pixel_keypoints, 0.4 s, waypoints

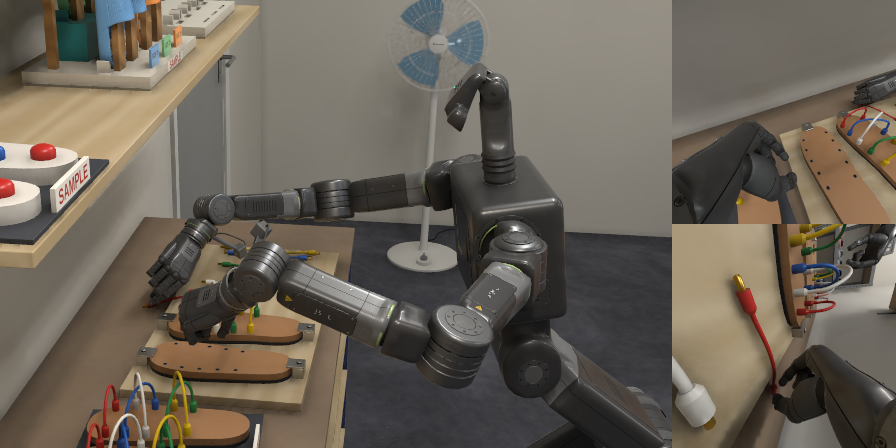R -376 151 1995, -70 68 20, 10 37 -92, 4, tips 15 33 124, 15 61 125, 6 44 74, -10 40 66, -21 39 59. L -208 178 1596, 2 65 76, 99 7 -8, 10, tips 15 -29 124, 15 -64 126, 6 -44 74, -10 -40 66, -21 -39 60. Base. Camera 911, 3 -93 -37

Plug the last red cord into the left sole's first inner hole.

R358557502320610503319620501t500498501i500501501m500500501r500500501l500500501 L366594500385659500365656500t500499500i500499499m500500500l500500500 B500500500
